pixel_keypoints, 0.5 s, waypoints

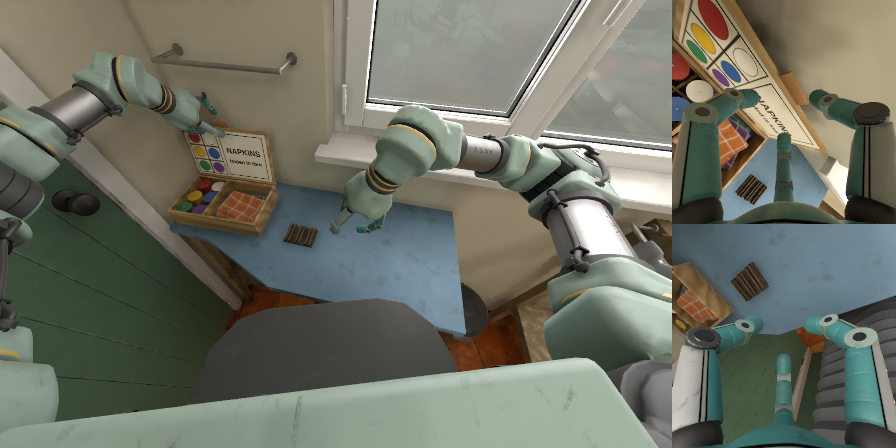R 27 -5 508, -32 45 83, 18 89 -41, 50, tips 0 -33 147, 28 16 147, -29 17 147. L -367 -291 657, 14 -8 99, 16 -98 -10, 60, tips 0 38 147, 33 -19 147, -33 -19 147. Base. Head -6 52. Camera 618, 0 -62 -79

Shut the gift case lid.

R549456482519484483525522485t500501500i500500500m501500500 L350327547382328536380373540t500500500i500500500m501500500 B500500500
